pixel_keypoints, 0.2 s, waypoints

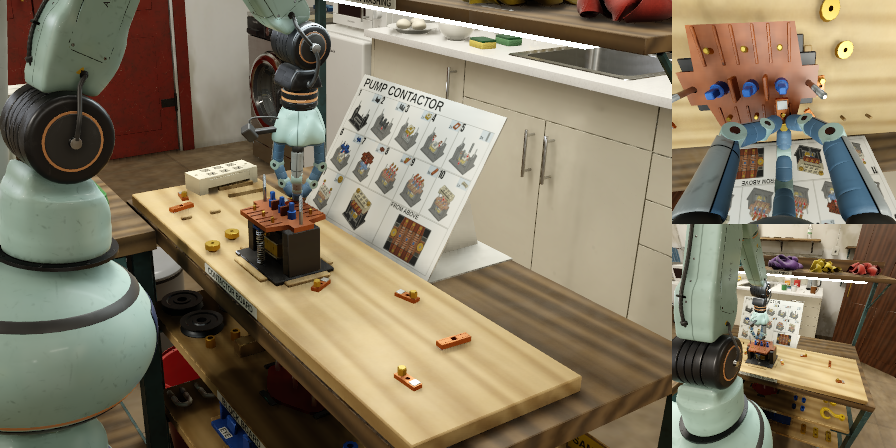R -65 -58 1355, -4 90 43, 1 -42 91, 5, tips 0 -11 146, 10 5 147, -8 5 146. Base. Camera 589, 0 -93 -37

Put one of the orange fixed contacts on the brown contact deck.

R462350501461456498462444503t500519489i476483479m521486485
